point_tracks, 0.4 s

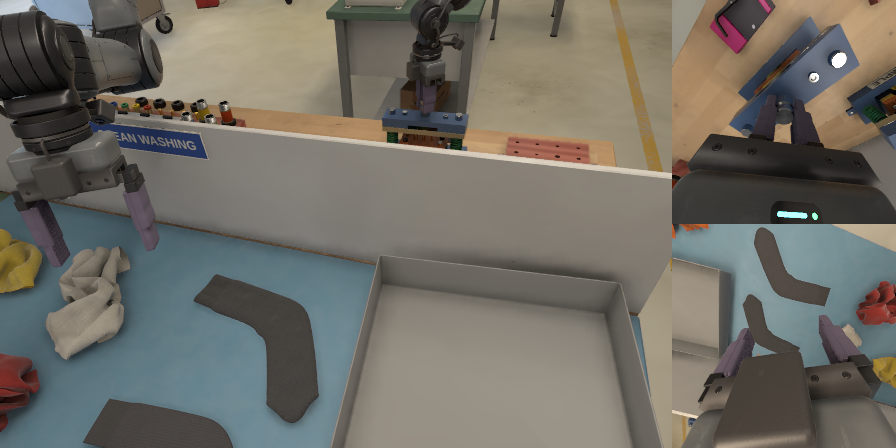R -267 23 526, 13 88 46, -98 18 -6, 94. L 224 -298 1141, 9 74 66, 30 61 -73, 24. Base. Camera 727, -9 -74 -66
0: (60.9, 143.7, 0.470)
1: (153.1, 234.6, 0.529)
2: (52.9, 252.2, 0.522)
10: (426.2, 56.7, 1.061)
11: (428.4, 107.7, 1.125)
12: (420.5, 100.3, 1.157)
base: (0.000, 0.000, 0.000)

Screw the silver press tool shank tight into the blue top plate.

0: (60.7, 143.6, 0.470)
1: (153.0, 234.5, 0.529)
2: (52.8, 252.2, 0.522)
10: (426.0, 56.9, 1.061)
11: (422.6, 105.8, 1.135)
12: (426.1, 102.2, 1.147)
